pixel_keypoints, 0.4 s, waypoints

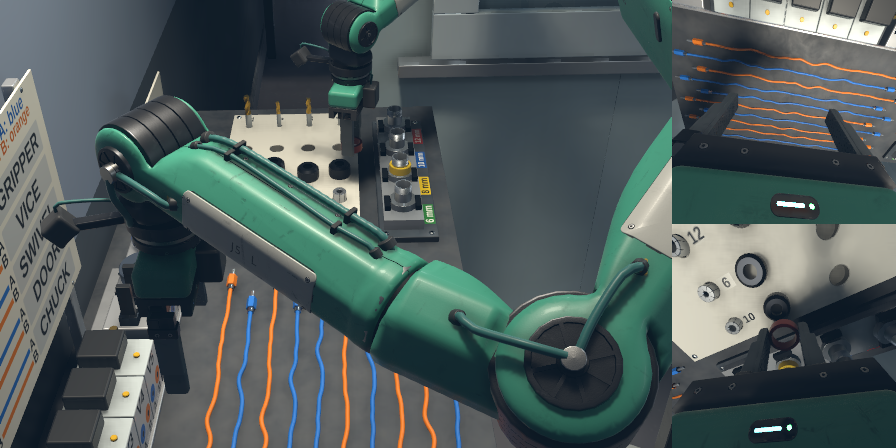R 26 -140 1442, 2 81 59, 26 -57 78, 35. L -144 107 812, 3 81 59, 1 -59 81, 110. Base. Camera 1676, -2 -81 -59

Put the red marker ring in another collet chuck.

R547229560544330560550313553 L334514500 B500500500
